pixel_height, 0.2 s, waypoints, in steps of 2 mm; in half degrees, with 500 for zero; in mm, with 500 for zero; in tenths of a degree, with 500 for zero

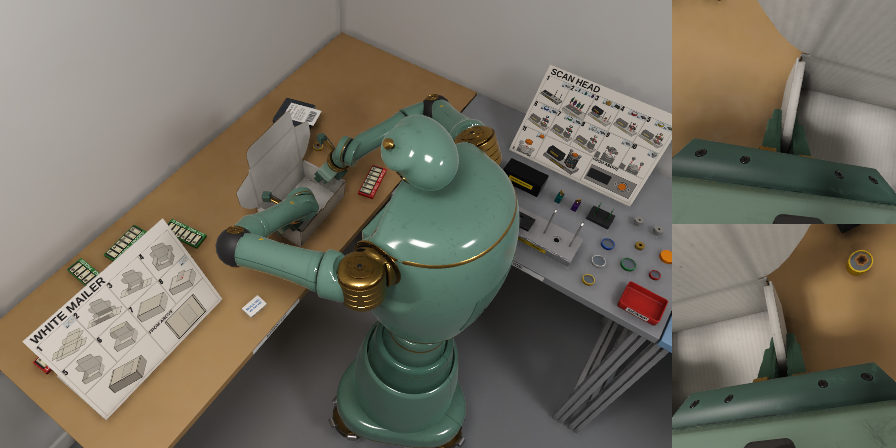R -48 1401 1217, -42 86 28, 55 0 83, 9. L -177 1405 1026, -43 86 28, 55 0 83, 9. Base. Camera 2301, 0 81 59, 100 0 0

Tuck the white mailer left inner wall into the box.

R319176448500500500491 L276227441500500498498 B500500500
